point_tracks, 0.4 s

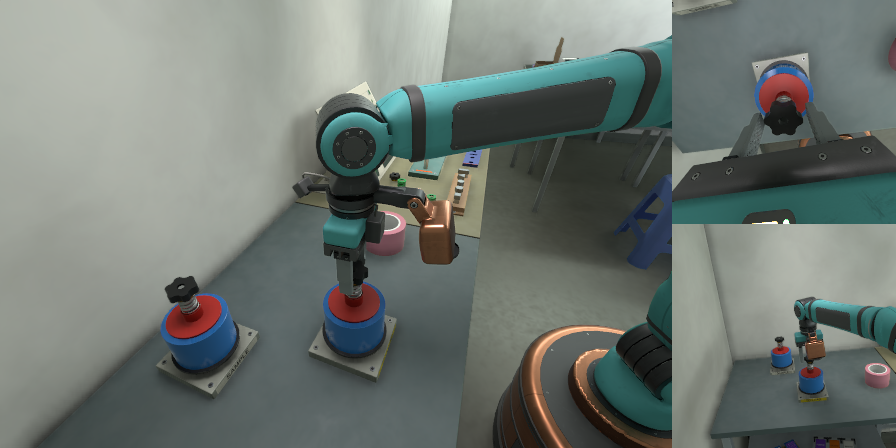R 27 77 504, 4 82 56, 34 -54 77, 59. Camera 527, -5 -82 -56
0: (350.8, 207.3, 0.436)
1: (344.2, 287.8, 0.474)
2: (358.8, 255.5, 0.534)

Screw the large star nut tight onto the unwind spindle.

0: (351.1, 207.3, 0.435)
1: (348.4, 282.8, 0.482)
2: (355.7, 259.8, 0.525)
